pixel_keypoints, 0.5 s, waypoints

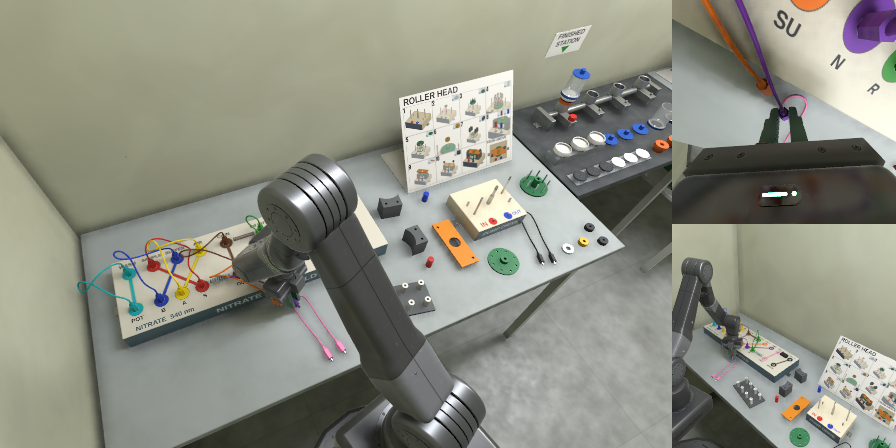R -109 192 1064, 11 67 73, 51 -67 54, 14. Base. Camera 1009, 5 -60 -80

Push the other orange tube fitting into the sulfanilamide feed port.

R462567519469611523472602516 B500500500
